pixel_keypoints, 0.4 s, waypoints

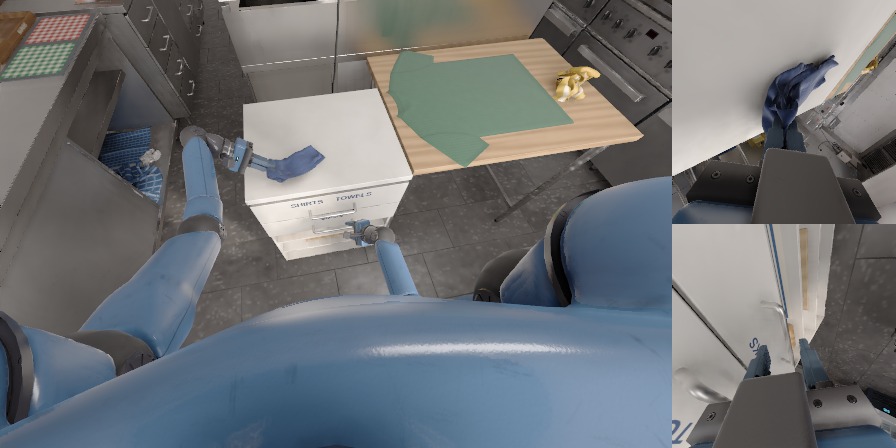R 59 23 970, -44 -10 89, 15 97 19, 43. L -222 -194 783, 82 22 53, 52 -67 -53, 8. Base. Camera 1525, 0 -43 -90

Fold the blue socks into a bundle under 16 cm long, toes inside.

R529512500 L393406519433416511428433524 B500500500
